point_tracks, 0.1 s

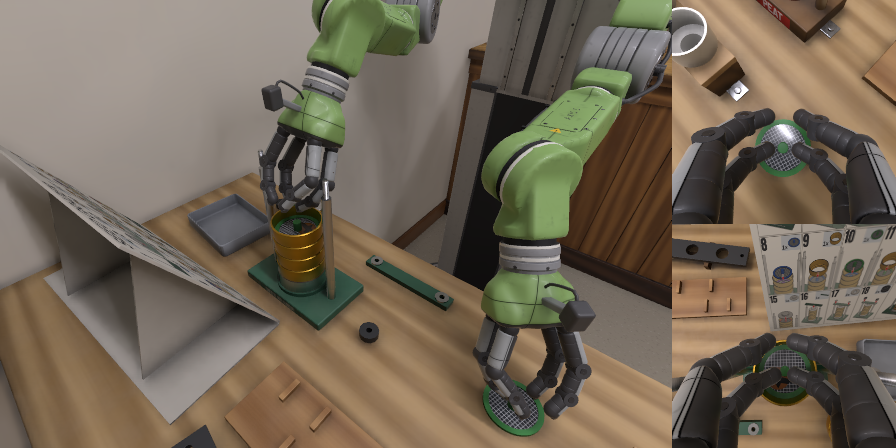R -69 -34 512, -34 92 21, -74 -39 55, 9, tips 19 -14 146, 18 10 145, -18 10 145, -18 -11 145. L 220 197 412, 4 99 9, -100 4 0, 16, tips 19 16 146, 18 -16 147, -18 -16 147, -18 16 147. Camera 464, -3 -80 -60
0: (313.9, 116.6, 0.487)
1: (293.5, 202.8, 0.504)
2: (280.2, 195.6, 0.520)
3: (0.019, -0.014, 0.146)
4: (0.018, 0.010, 0.145)
5: (-0.018, 0.010, 0.145)
6: (-0.018, -0.011, 0.145)
10: (527.5, 292.6, 0.401)
11: (511.1, 395.4, 0.412)
12: (542.6, 394.1, 0.412)
13: (0.019, 0.016, 0.146)
14: (0.018, -0.016, 0.147)
15: (-0.018, -0.016, 0.147)
16: (-0.018, 0.016, 0.147)

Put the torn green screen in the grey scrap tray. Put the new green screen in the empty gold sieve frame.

0: (314.4, 126.5, 0.495)
1: (295.9, 212.0, 0.510)
2: (279.4, 202.8, 0.530)
3: (0.019, -0.016, 0.147)
4: (0.018, 0.016, 0.147)
5: (-0.018, 0.017, 0.147)
6: (-0.018, -0.017, 0.147)
10: (526.1, 297.8, 0.405)
11: (510.0, 399.5, 0.416)
12: (541.3, 398.2, 0.416)
15: (-0.018, -0.017, 0.147)
